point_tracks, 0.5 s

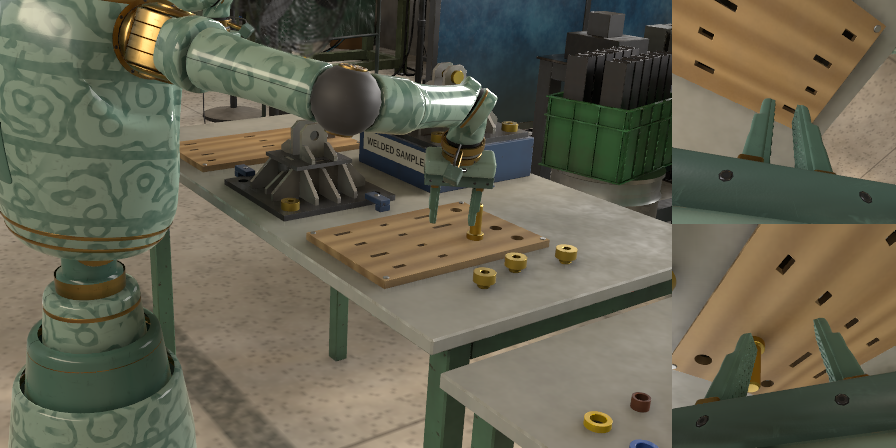R 198 -14 1431, -4 81 58, -100 -7 3, 54. L -276 -323 1961, -3 93 36, -66 25 -71, 18. Base. Camera 1376, 2 -94 -35
0: (460.2, 154.2, 1.361)
1: (473.4, 216.4, 1.430)
2: (429.7, 213.5, 1.433)
10: (215.2, 31.6, 1.918)
11: (210.0, 85.0, 1.948)
12: (222.4, 82.9, 1.974)
base: (0.000, 0.000, 0.000)

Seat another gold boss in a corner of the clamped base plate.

0: (521.5, 167.3, 1.307)
1: (535.8, 232.6, 1.370)
2: (489.7, 227.2, 1.384)
10: (215.3, 31.6, 1.919)
11: (210.1, 85.1, 1.948)
12: (222.5, 83.0, 1.975)
